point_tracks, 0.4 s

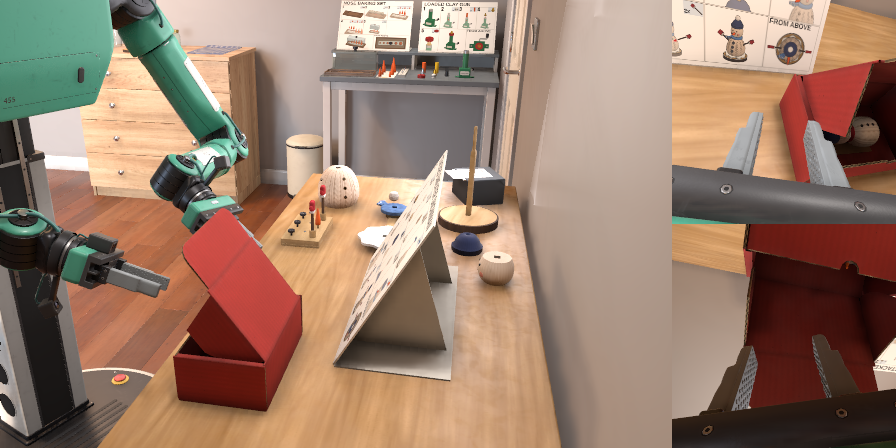R -270 92 948, 94 33 6, -4 -6 100, 50. L -163 46 1161, 72 65 -26, -47 17 -86, 37. Base. Camera 615, 0 -93 -38
0: (77.9, 258.0, 0.941)
1: (149.1, 288.3, 0.913)
2: (160.5, 280.7, 0.983)
10: (203.4, 206.4, 1.193)
11: (237.1, 251.5, 1.136)
12: (255.6, 245.0, 1.186)
base: (0.000, 0.000, 0.000)

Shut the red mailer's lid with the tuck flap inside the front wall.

0: (85.0, 210.7, 0.940)
1: (159.4, 245.6, 0.930)
2: (156.1, 253.8, 0.994)
10: (269.9, 192.3, 1.195)
11: (268.9, 246.2, 1.108)
12: (306.8, 251.3, 1.196)
